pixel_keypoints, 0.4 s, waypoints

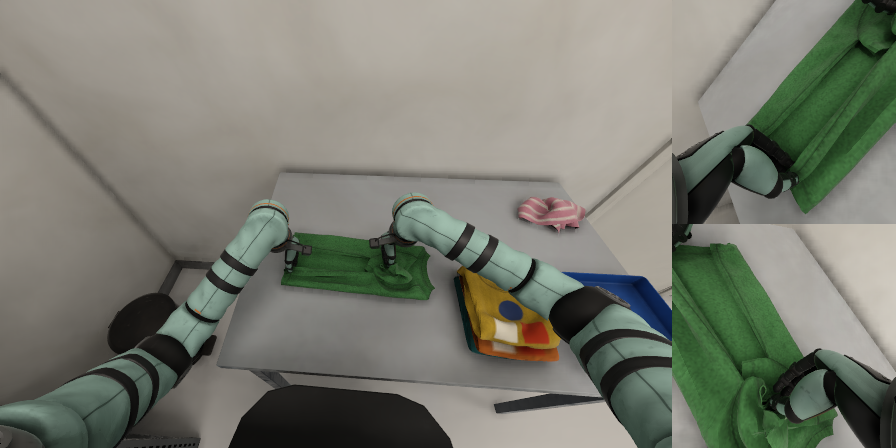R 134 99 639, 4 89 46, -9 -46 88, 4, tips 13 33 103, 17 49 104, 4 51 104. L -114 111 645, -5 88 47, -13 46 -88, 2, tips 12 -32 104, 17 -46 106, 3 -47 105. Base. Camera 592, -1 -64 -77

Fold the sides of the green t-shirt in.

R559488495554544545549521558t499485502i500511501m500509500 L452498476456553524461530542t500514501i500486500m501486500
